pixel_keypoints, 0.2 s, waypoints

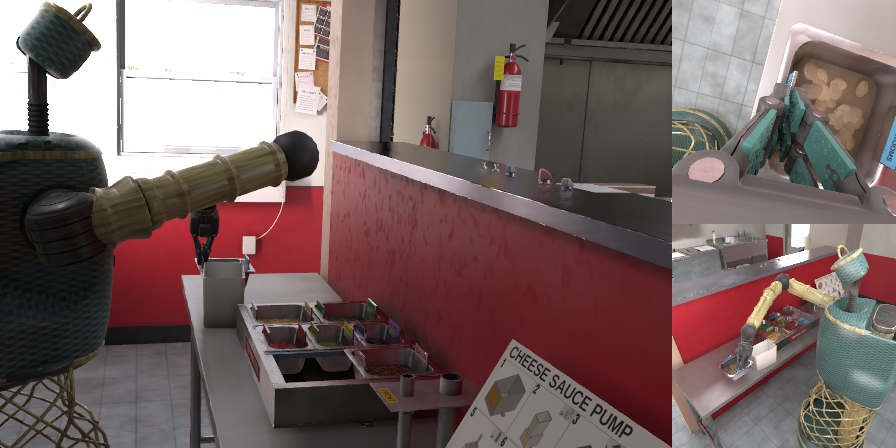R -395 94 2236, -14 86 49, 97 1 26, 4. Camera 630, 4 -98 -17

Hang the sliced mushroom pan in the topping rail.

R369465494364518495369518494
